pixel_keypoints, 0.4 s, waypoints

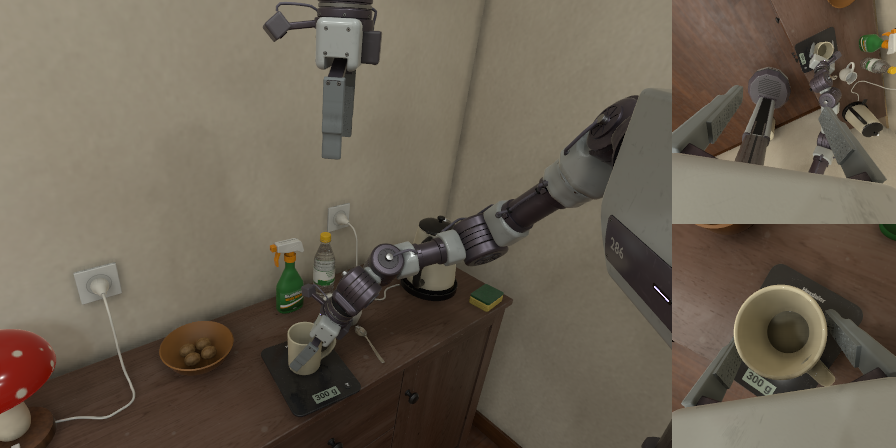R -73 289 956, -53 69 49, 27 -41 87, 104. L 3 -115 539, -5 90 44, 14 -43 89, 104. Camera 754, 5 -90 -44

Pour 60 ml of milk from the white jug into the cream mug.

R505621476 L506220499507354500494387500
